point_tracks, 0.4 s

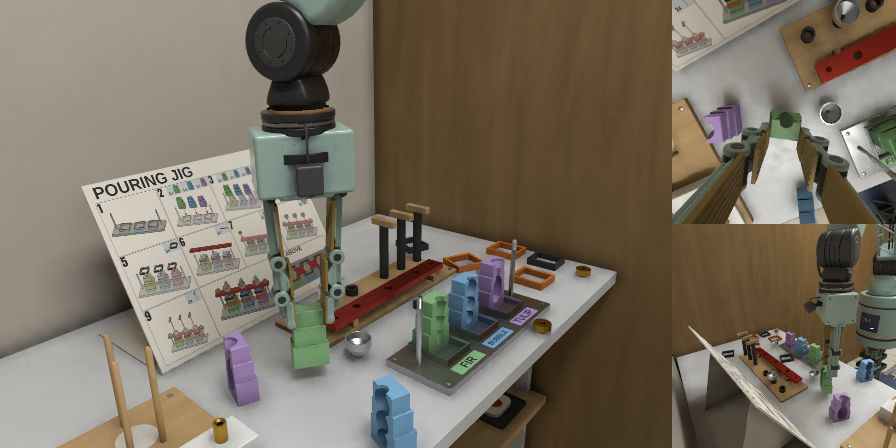R -37 110 725, 3 95 32, 97 -11 21, 38. Camera 456, -3 -95 -32
0: (302.9, 220.3, 0.686)
1: (286.2, 307.0, 0.719)
2: (328.4, 301.0, 0.731)

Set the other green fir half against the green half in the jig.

0: (348.6, 155.9, 0.659)
1: (333.5, 249.4, 0.690)
2: (368.0, 243.5, 0.706)
